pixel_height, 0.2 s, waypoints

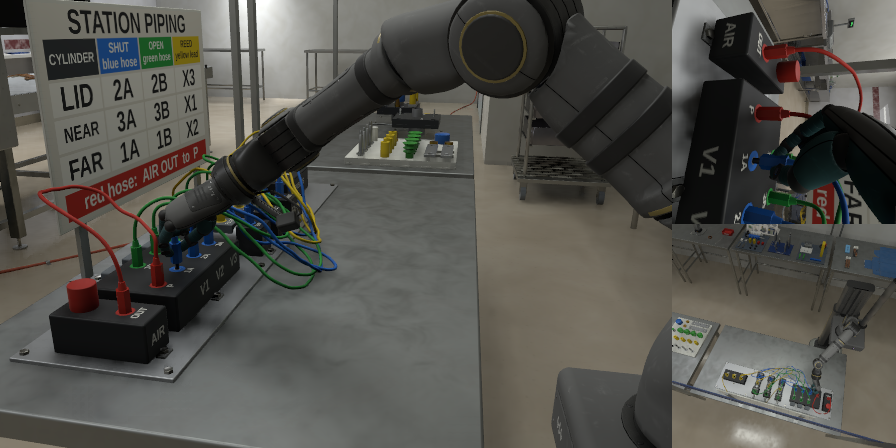R -208 277 731, -37 80 46, -84 -8 -53, 0, tips 7 32 103, 14 50 105, 6 38 52. Base. Camera 357, 0 31 95, 100 0 0

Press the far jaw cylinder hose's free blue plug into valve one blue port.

R181258065501500500500t509527485i505473485m500500500 B500500500
